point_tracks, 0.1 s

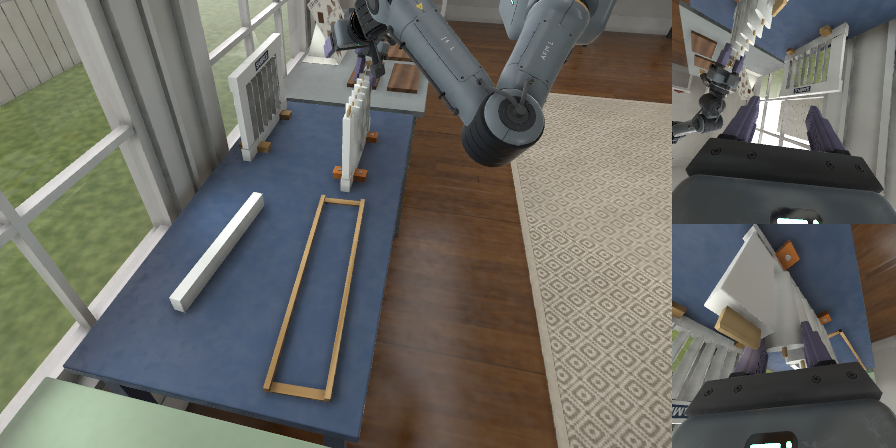R 95 -471 1290, -21 87 45, 78 43 -45, 47. L 17 -410 921, -28 -10 95, -94 23 -25, 66. Base. Camera 767, 0 -73 -68
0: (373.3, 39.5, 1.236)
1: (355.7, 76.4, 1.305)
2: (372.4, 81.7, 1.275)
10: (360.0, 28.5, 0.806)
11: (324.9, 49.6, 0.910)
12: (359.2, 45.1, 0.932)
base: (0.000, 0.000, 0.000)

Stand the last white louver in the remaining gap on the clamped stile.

0: (373.1, 40.1, 1.237)
1: (354.3, 76.5, 1.309)
2: (373.7, 82.7, 1.274)
10: (360.0, 28.5, 0.806)
11: (324.9, 49.5, 0.910)
12: (359.2, 45.1, 0.932)
